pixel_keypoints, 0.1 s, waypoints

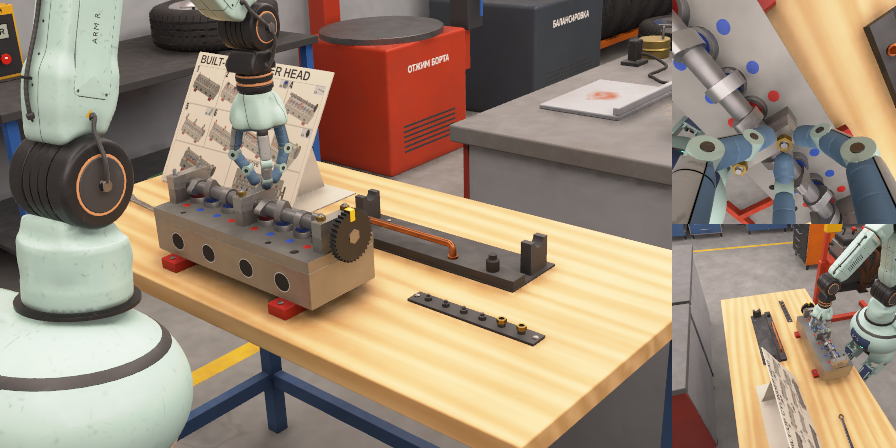R -119 -77 1498, 7 92 38, 95 6 -31, 19, tips 0 -18 147, 15 9 147, -15 9 147. Base. Camera 655, -6 -92 -38

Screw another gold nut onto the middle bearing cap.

R421325500418432494438427506t500500500i500500500m501499500 B500500500
